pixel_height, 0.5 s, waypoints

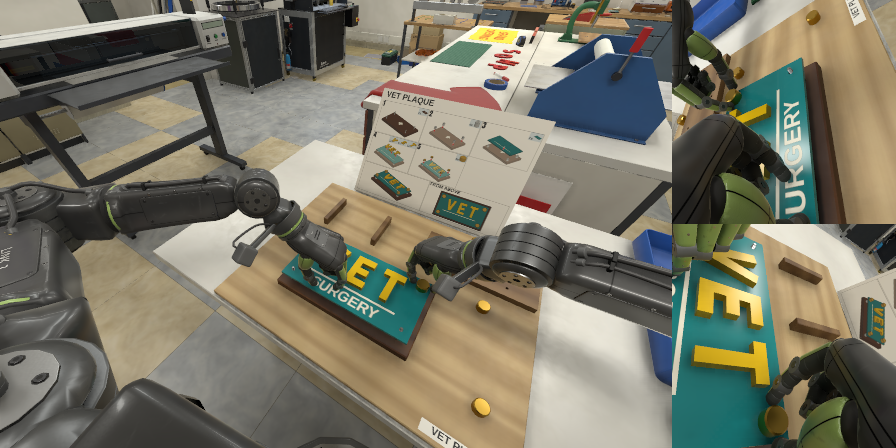R 173 458 304, 0 100 1, -46 -1 89, 11, tips 4 29 124, 26 64 126, 7 45 75, -10 41 67, -22 40 61. L -21 459 304, 1 100 1, -98 1 22, 17, tips 15 -24 124, 15 -69 126, 6 -43 74, -10 -40 66, -21 -39 59. Base. Camera 531, 0 70 72, 100 0 0

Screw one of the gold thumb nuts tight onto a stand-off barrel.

R423282073499500500493t496506500i505494499m500500500r500500499l500500500 L323286058499499502499t499500500i500499500m500500500r500500499l500500500 B500500501
